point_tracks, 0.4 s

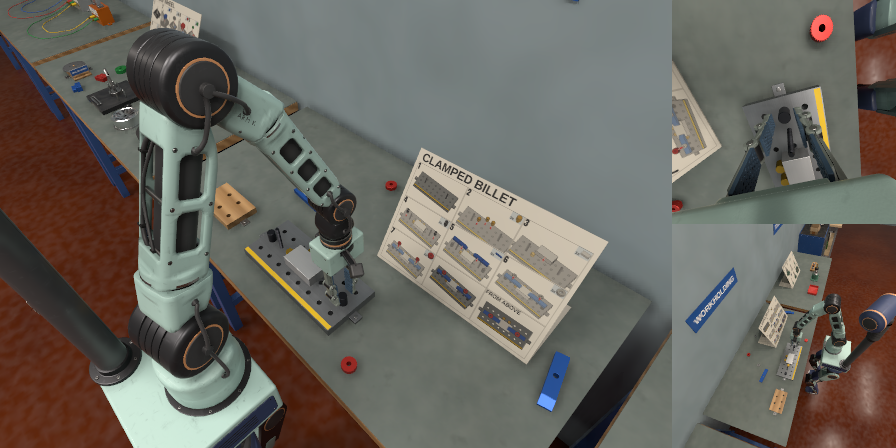R 14 151 957, 8 69 72, -74 53 -42, 36. Base. Camera 869, -7 -68 -73
0: (337.4, 256.4, 0.870)
1: (350.2, 282.5, 0.969)
2: (332.0, 297.3, 0.945)
base: (0.000, 0.000, 0.000)

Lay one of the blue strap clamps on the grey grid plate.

0: (364.3, 256.8, 0.830)
1: (377.6, 284.4, 0.928)
2: (353.7, 299.2, 0.907)
